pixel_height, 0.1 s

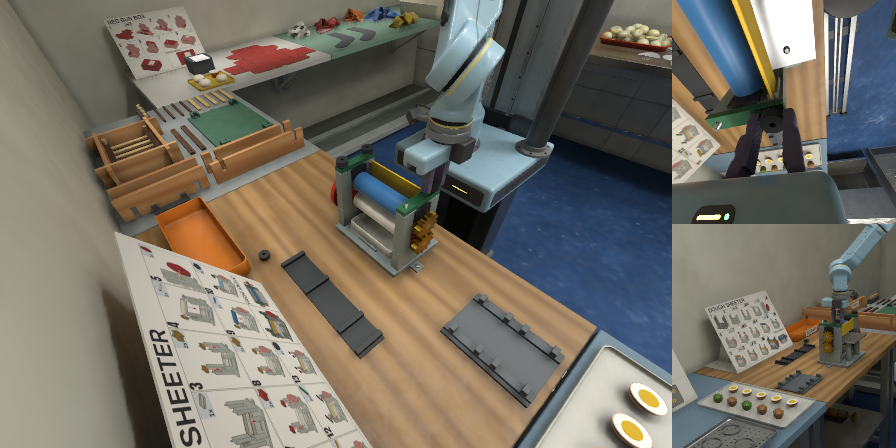R 164 341 449, -1 100 1, 80 0 60, 23. Base. Camera 539, -4 70 71, 100 6 0

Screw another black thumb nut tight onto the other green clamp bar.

R437179198500502500477 B500500500
